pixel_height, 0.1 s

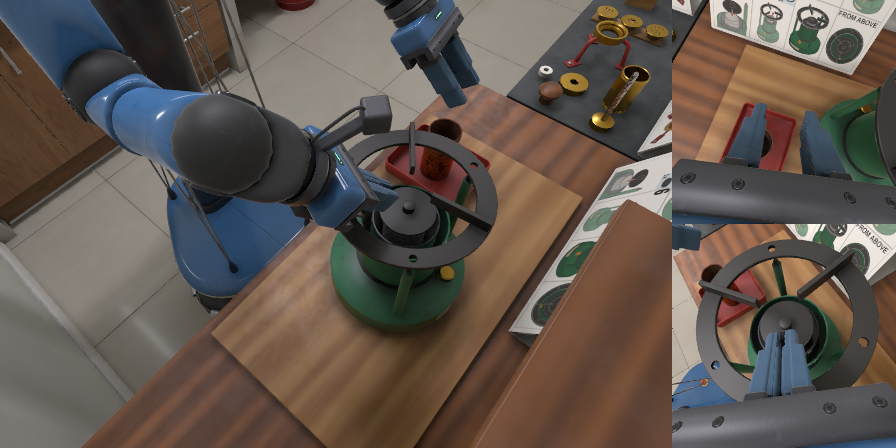R 42 414 282, 61 74 29, 43 -1 -90, 6. L 169 435 481, 58 74 -35, -52 1 -85, 36. Base. Camera 681, -2 86 51, 100 3 0

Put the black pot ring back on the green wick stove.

R379199259501500499494 L460087246 B500500500
